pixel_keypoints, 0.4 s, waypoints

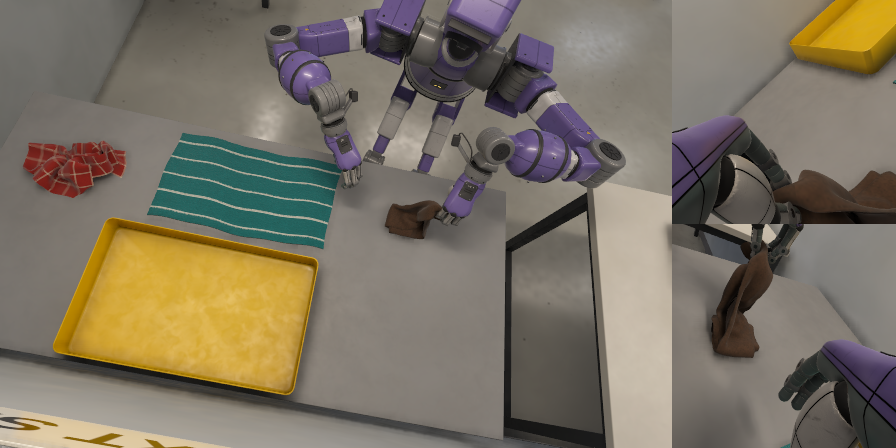R 25 -148 1090, -12 36 93, 53 81 -25, 59, tips 15 10 125, 21 84 125, 4 84 125, -13 84 122. L 282 -30 1048, -12 35 93, 42 -83 36, 2, tips 15 -37 125, 20 -55 125, 5 -54 125, -12 -50 121. Base. Camera 1882, 12 -36 -93

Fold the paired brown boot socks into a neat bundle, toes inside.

R515383500499400501517437499t500500500i500500500m500500500r500500500 L619422428599455433599463434t503475489i500514494m500506497 B500500500
